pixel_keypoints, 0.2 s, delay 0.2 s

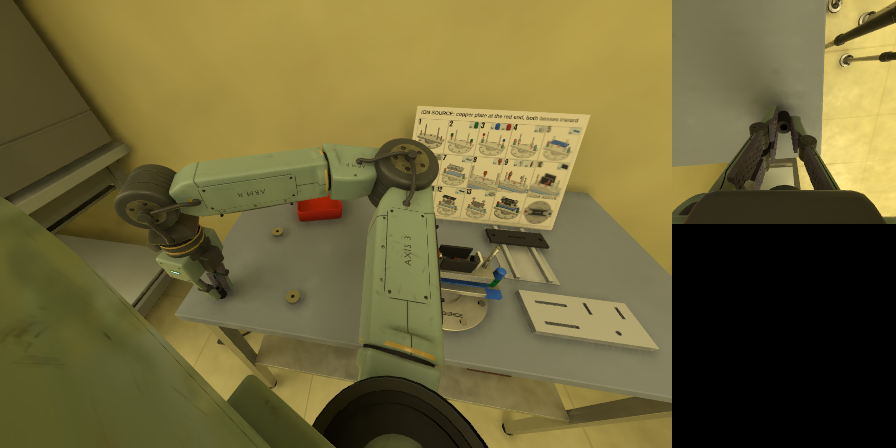R -254 136 494, -1 71 71, -26 68 -68, 15. Base. Head 33 45. Camera 1330, 0 -71 -71

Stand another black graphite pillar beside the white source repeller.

R362525448390574454382591461 B500500500 E499500
